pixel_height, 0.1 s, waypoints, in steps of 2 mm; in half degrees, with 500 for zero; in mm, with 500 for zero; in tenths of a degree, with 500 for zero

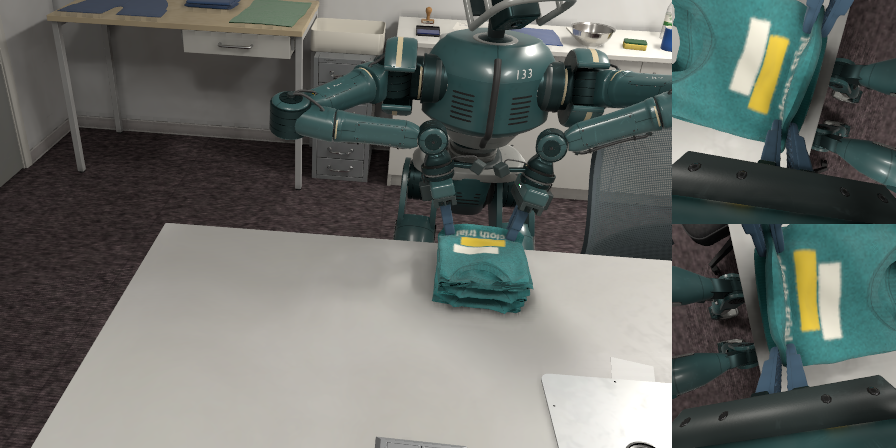R 272 758 1271, 26 96 -13, -6 -12 -99, 8. L 404 756 1252, -27 96 -11, 7 13 99, 9. Base. Camera 1559, 2 51 86, 100 -3 0

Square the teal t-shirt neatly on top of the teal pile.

R448227400501500500499 L510232402501500500497 B500500500
